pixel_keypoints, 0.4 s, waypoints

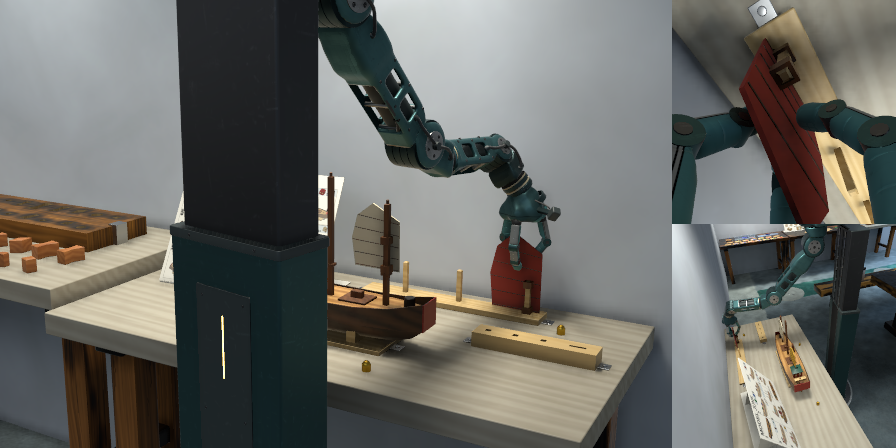R 392 78 1860, 0 97 23, -100 0 -1, 22, tips 0 -19 152, 16 9 153, -17 10 152. Base. Camera 1377, 0 -97 -24

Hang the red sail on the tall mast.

R685471500690553500674554500t500505500i495497500m504498500 B500500500
